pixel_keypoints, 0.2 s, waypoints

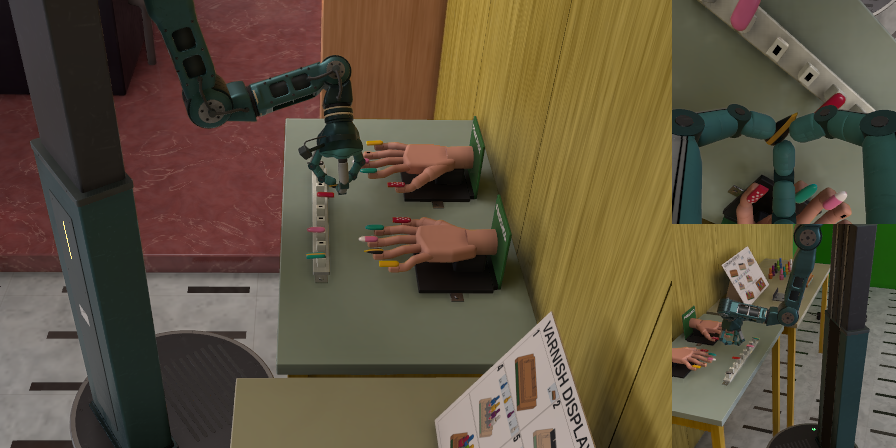R 6 -78 1790, -1 82 58, -17 -57 80, 14, tips 0 -17 137, 12 7 135, -13 7 136. Base. Camera 1151, 3 -78 -63

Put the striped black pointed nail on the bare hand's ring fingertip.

R511349522511425525509417519t500503498i498497498m502498500 B500500500
